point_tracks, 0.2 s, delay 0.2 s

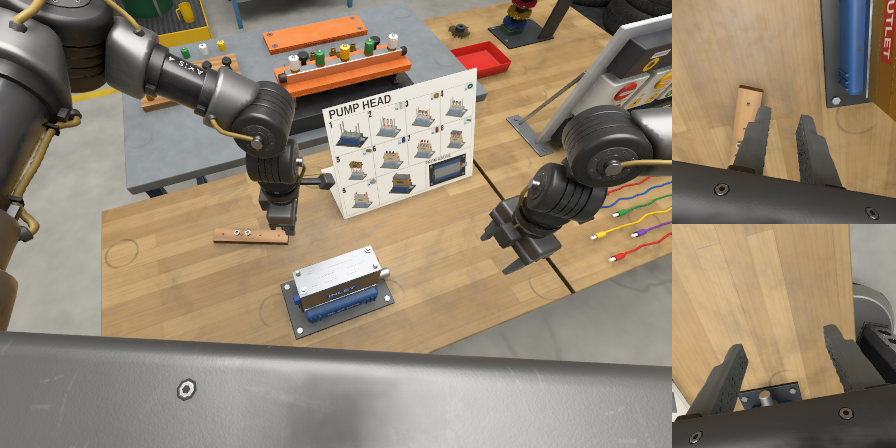R 327 57 633, -1 49 87, 35 82 -46, 68. L -99 0 689, 1 49 87, -3 87 -49, 24. Base. Head 3 60. Camera 762, 0 -50 -87
0: (529.9, 221.6, 0.529)
1: (485.0, 233.0, 0.653)
2: (510.4, 270.5, 0.613)
10: (281.4, 191.3, 0.584)
11: (288.8, 232.0, 0.678)
12: (290.9, 214.6, 0.700)
base: (0.000, 0.000, 0.000)
head: (0.050, 1.051)

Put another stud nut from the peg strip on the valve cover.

0: (529.6, 221.6, 0.529)
1: (484.8, 233.0, 0.654)
2: (510.3, 270.5, 0.613)
10: (241.5, 191.3, 0.644)
11: (256.1, 228.4, 0.738)
12: (252.6, 213.2, 0.759)
